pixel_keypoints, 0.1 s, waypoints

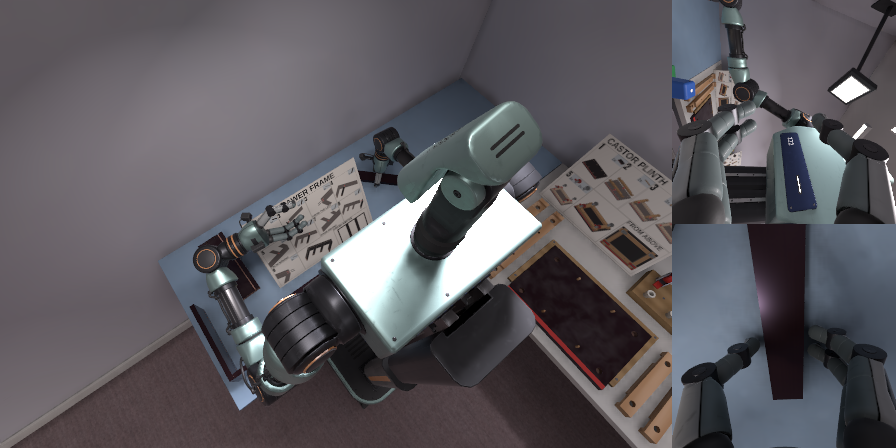R 164 -190 1378, -3 41 91, 14 -90 41, 54, tips 0 -36 145, 12 35 146, -12 35 146. L -103 -25 862, 88 -48 6, -21 -49 -85, 62, tips 0 40 146, 12 -39 147, -12 -39 147. Base. Camera 1195, 1 -41 -91

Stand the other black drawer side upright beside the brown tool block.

R544402500539442498540415501t500498500i500502500m500502500 L416518500452470496463497504t500501500i500500500m500500500 B500500500
